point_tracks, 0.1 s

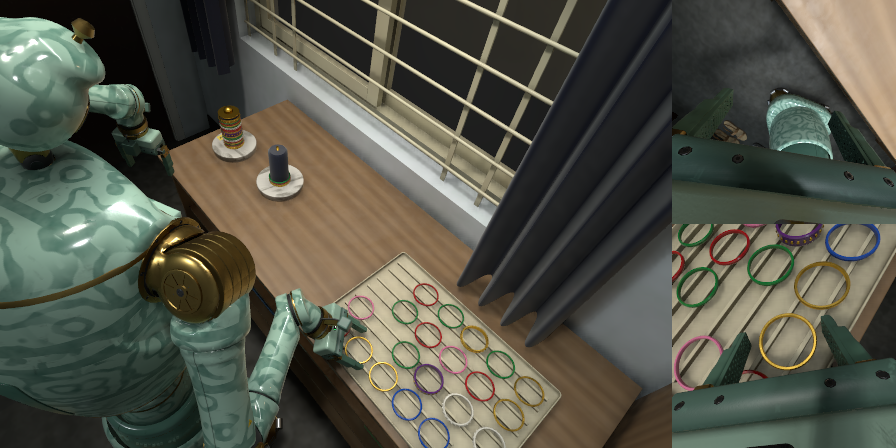R 55 291 984, 69 52 49, -13 77 -63, 81. L -509 -159 1138, -5 62 79, 96 23 -13, 110. Base. Camera 980, 5 -62 -78
0: (322.3, 325.4, 0.924)
1: (360.2, 326.1, 1.015)
2: (356.0, 366.9, 0.952)
10: (134.6, 130.4, 1.044)
11: (170.9, 170.2, 1.130)
12: (127.9, 160.0, 1.146)
base: (0.000, 0.000, 0.000)

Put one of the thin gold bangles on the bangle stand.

0: (322.4, 326.3, 0.928)
1: (360.1, 326.9, 1.020)
2: (355.9, 367.5, 0.956)
10: (134.5, 130.4, 1.044)
11: (170.9, 170.2, 1.130)
12: (127.8, 160.0, 1.146)
